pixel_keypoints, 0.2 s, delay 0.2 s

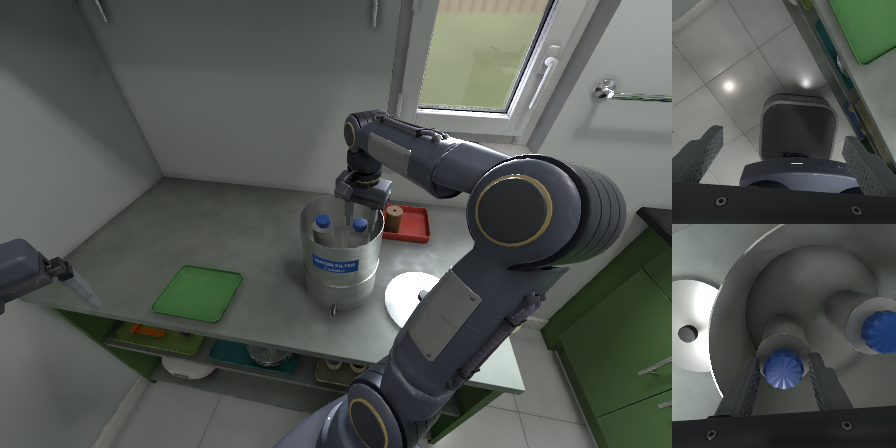R 57 -2 627, 0 74 67, -90 -30 33, 44. L -400 140 354, 0 74 67, 74 -45 50, 110. Base. Head -43 42. Camera 653, 0 -74 -67

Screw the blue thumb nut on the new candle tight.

R527433500532502506515494494 L128571500261610500140705500 B500500500
